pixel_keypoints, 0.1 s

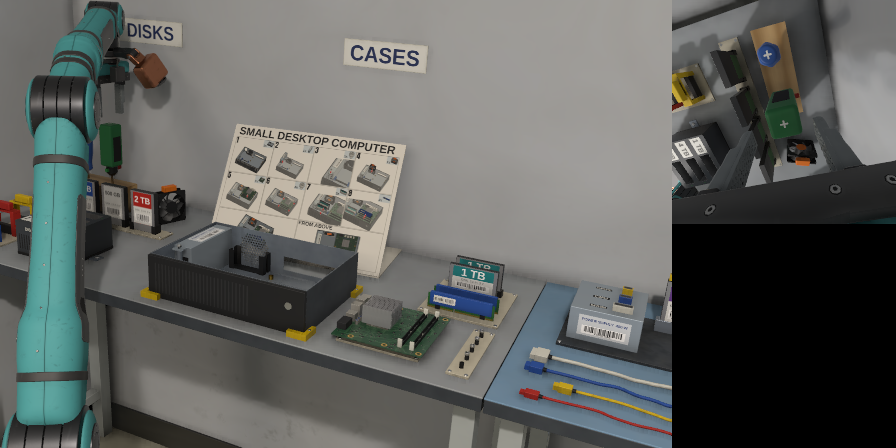R -574 -287 1886, -5 95 32, 47 -26 84, 63. Base. Camera 1430, 5 -94 -32

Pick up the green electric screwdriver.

R273267502 B500500500
